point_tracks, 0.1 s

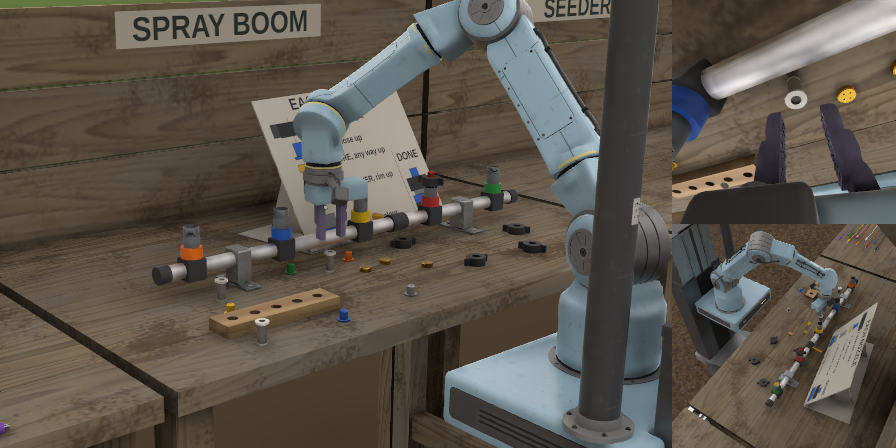R -21 13 1749, 0 96 27, 86 -14 49, 28. Base. Camera 1375, 1 -96 -27
0: (322.4, 162.1, 1.717)
1: (310.5, 232.8, 1.738)
2: (334.9, 228.9, 1.761)
base: (0.000, 0.000, 0.000)

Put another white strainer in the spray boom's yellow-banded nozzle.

0: (321.7, 166.4, 1.718)
1: (309.6, 237.0, 1.738)
2: (334.0, 233.1, 1.761)
